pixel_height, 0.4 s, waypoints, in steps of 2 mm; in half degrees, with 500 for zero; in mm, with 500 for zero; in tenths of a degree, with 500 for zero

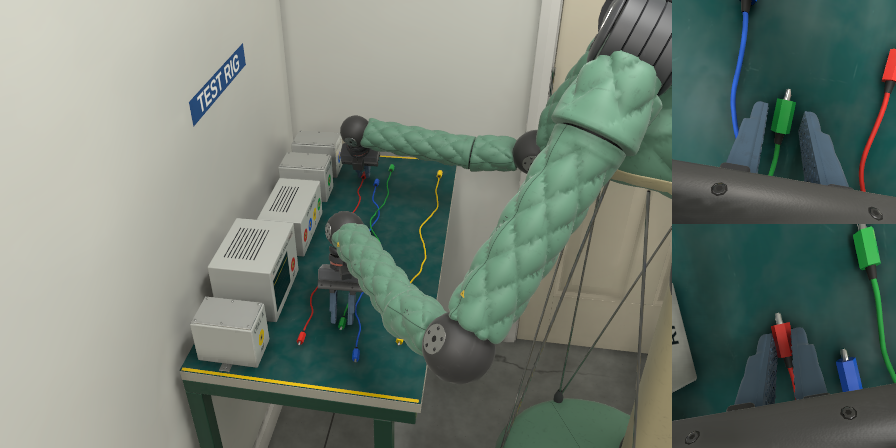R 30 1081 1813, 10 91 40, 97 0 -24, 14. L -42 1081 1164, -8 91 -41, -98 0 18, 28. Base. Camera 1878, -3 57 82, 100 5 0

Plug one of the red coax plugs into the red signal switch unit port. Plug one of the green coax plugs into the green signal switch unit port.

R363172399500500500486 L341317398500500500472 B500500500
